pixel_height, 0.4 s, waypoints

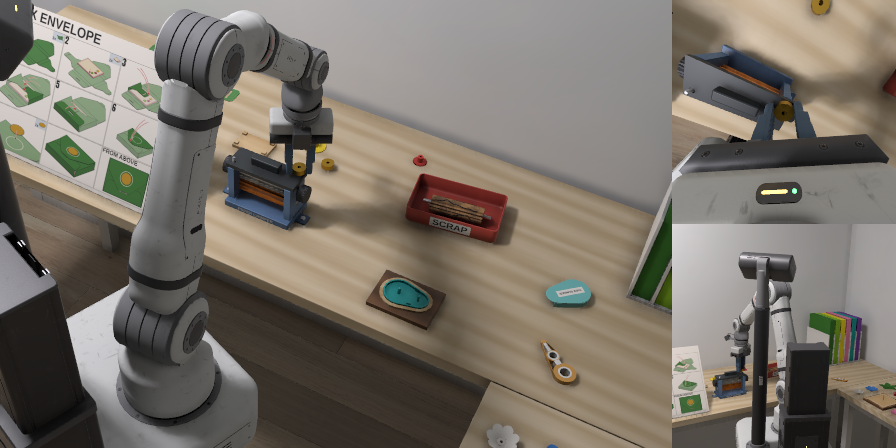R -4 1089 1242, 0 100 1, 100 0 7, 25. Base. Camera 1205, 4 70 71, 100 -6 0

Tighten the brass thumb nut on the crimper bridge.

R298165116499499501510 B501500501
